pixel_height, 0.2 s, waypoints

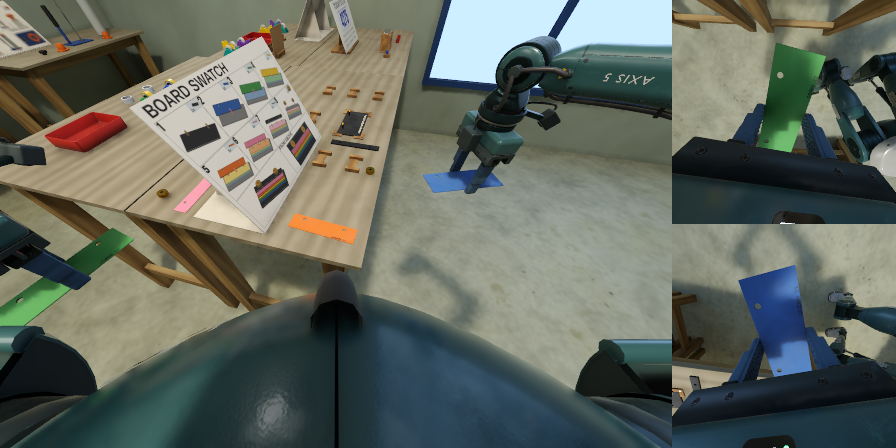R 280 321 385, 0 100 0, 15 0 -99, 59. L -383 286 144, -1 100 0, 90 1 -43, 53. Base. Head 0 52. Camera 418, 0 78 62, 100 0 0

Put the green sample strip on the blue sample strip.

R463176097500500500492 L061269132500500500492 B496465510
